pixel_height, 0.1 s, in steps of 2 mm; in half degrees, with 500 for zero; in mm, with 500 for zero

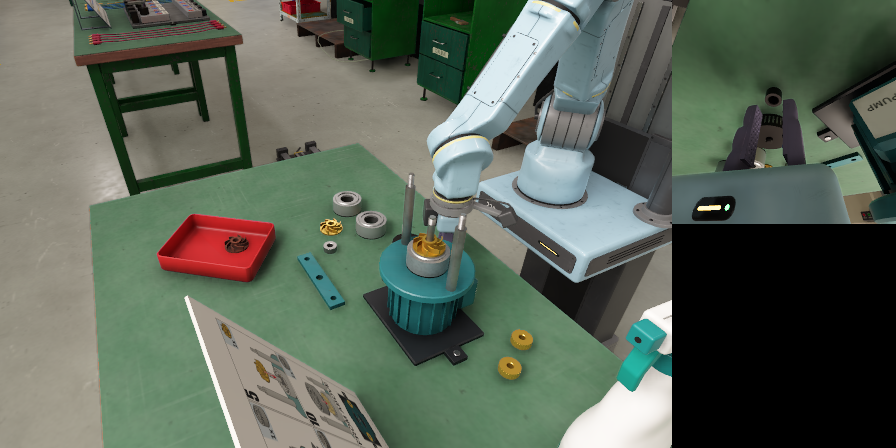R 181 504 623, 1 100 1, -8 1 -100, 25. Camera 1364, -1 58 81, 100 2 0

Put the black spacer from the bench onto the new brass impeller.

R442255421
